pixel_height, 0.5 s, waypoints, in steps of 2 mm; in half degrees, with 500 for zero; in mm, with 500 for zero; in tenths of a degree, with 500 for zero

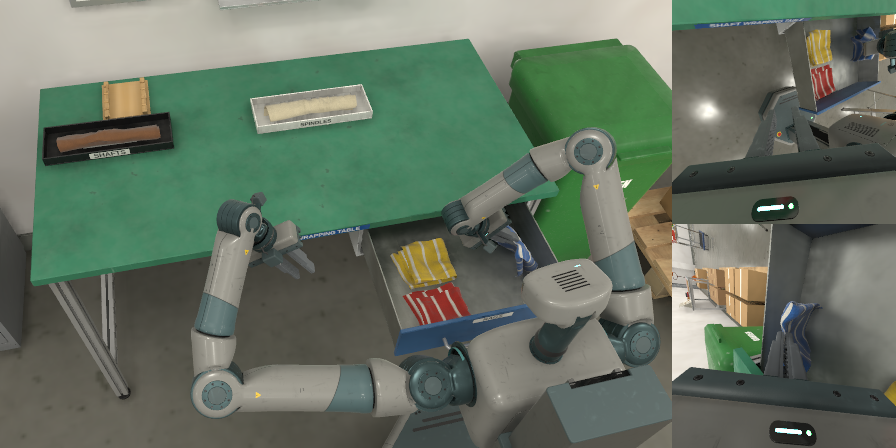R 550 1361 999, 74 63 24, -62 77 -15, 3. L -19 1205 779, 48 87 12, 86 -50 12, 28. Base. Camera 2195, 4 80 60, 100 -5 0

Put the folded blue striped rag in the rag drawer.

R487268380497500509501 L302269495 B500500500
